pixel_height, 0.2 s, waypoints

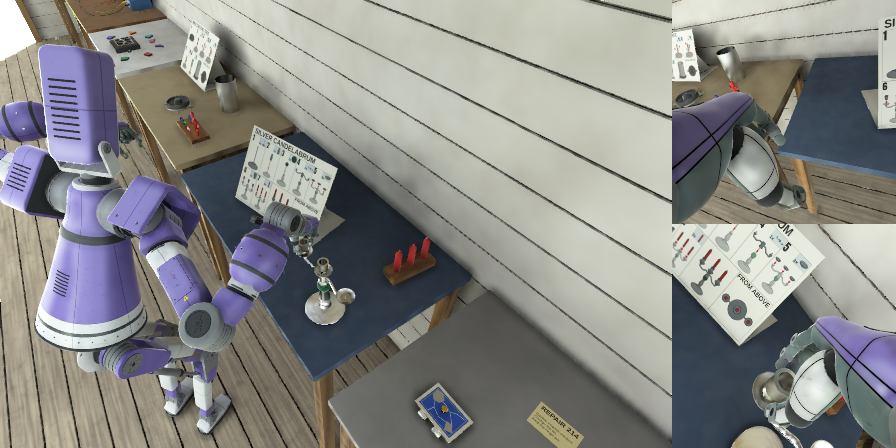R -100 832 775, 1 100 -1, 41 1 91, 42, tips 15 18 124, 24 75 126, 6 75 125, -10 40 63. L -730 782 1195, 32 94 -11, -35 1 -94, 37, tips 15 -11 124, 15 -82 125, 6 -44 74, -10 -40 66. Base. Camera 1035, -1 70 72, 100 1 0

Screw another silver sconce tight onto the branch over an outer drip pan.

R303243203500398501501t500500500i499500500m500500500r500500503 L132149251500500500500t500500500i500500500m500500500r500499499 B500500500
